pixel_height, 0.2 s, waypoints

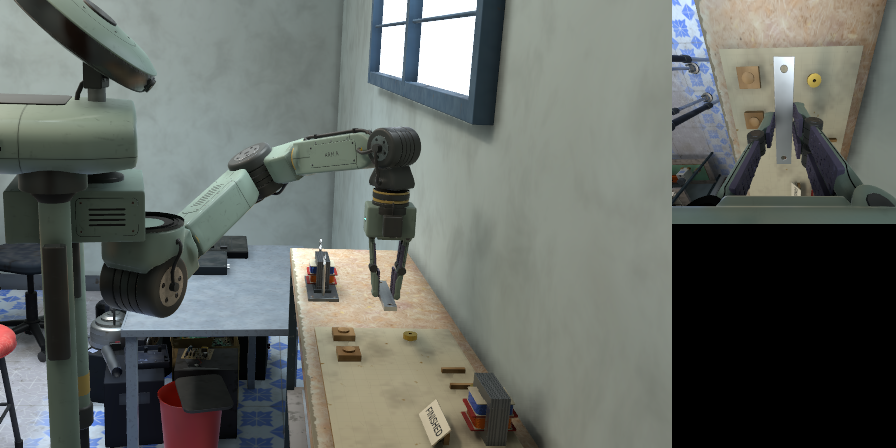R 107 407 1269, 1 100 0, 100 -1 6, 21. Base. Camera 531, 1 23 97, 100 -5 0

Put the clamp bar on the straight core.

R374270136500500501492 B500500500
